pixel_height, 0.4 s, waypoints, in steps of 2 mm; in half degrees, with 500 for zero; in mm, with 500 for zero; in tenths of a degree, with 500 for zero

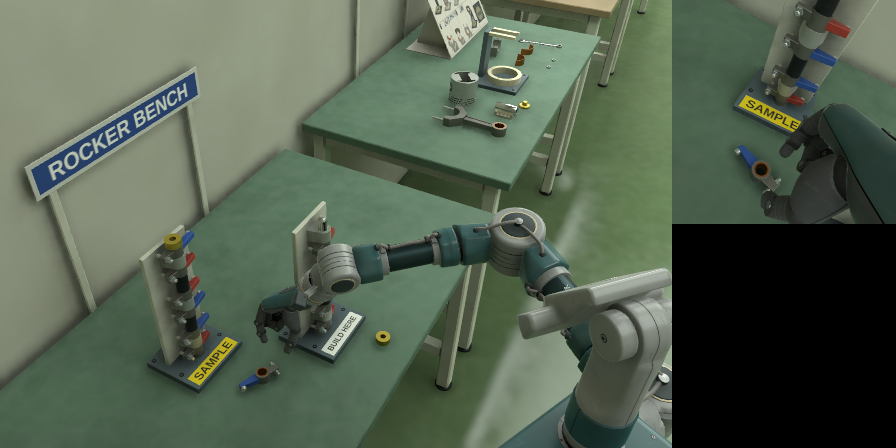R -120 963 830, -12 96 -25, -87 1 49, 24, tips 15 20 124, 15 74 125, 6 43 74, -10 40 66, -21 39 59. Base. Camera 1825, 0 63 78, 100 0 0

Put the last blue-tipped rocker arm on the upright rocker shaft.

R263358398501492501499t500500500i500500500m500500500r500500499l500500500 B500500500
